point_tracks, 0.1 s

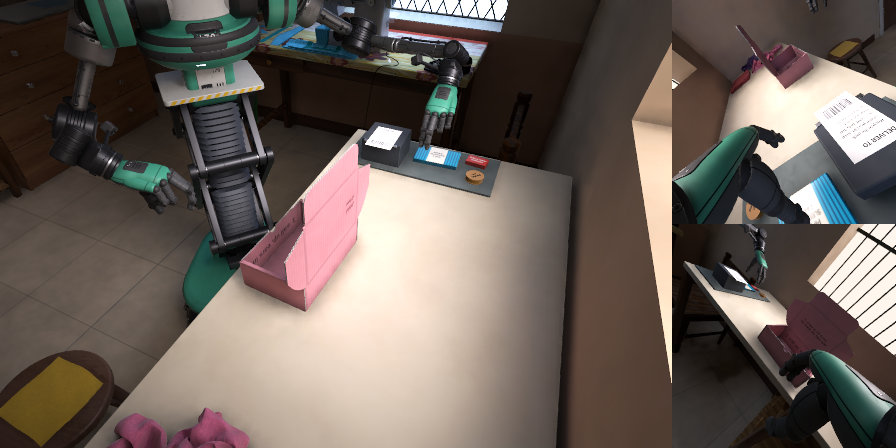R -355 -41 909, 25 71 65, 97 -19 -17, 60, tips 15 9 125, 24 84 126, 6 85 126, -10 41 67, -22 40 60. L 265 -253 1173, -1 76 65, 40 -59 70, 96, tips 15 12 123, 24 -106 124, 6 -106 126, -10 -40 66, -21 -39 59. Base. Camera 697, 0 -75 -66
0: (143.0, 159.7, 0.830)
1: (157.2, 207.8, 0.915)
2: (190.0, 200.6, 0.902)
3: (0.015, 0.009, 0.125)
4: (0.024, 0.084, 0.126)
5: (0.006, 0.085, 0.126)
6: (-0.010, 0.041, 0.067)
7: (-0.022, 0.040, 0.060)
10: (435.9, 92.8, 1.095)
11: (433.5, 125.1, 1.214)
12: (423.4, 143.0, 1.132)
13: (0.015, 0.012, 0.123)
14: (0.024, -0.106, 0.124)
15: (0.006, -0.106, 0.126)
16: (-0.010, -0.040, 0.066)
17: (-0.021, -0.039, 0.059)
base: (0.000, 0.000, 0.000)

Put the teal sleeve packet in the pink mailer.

0: (143.0, 159.7, 0.830)
1: (157.1, 207.7, 0.915)
2: (190.1, 200.5, 0.902)
4: (0.024, 0.085, 0.126)
6: (-0.009, 0.040, 0.067)
7: (-0.021, 0.039, 0.060)
10: (447.1, 92.8, 1.120)
11: (443.2, 123.3, 1.240)
12: (436.0, 142.1, 1.159)
16: (-0.010, -0.040, 0.067)
17: (-0.022, -0.039, 0.059)
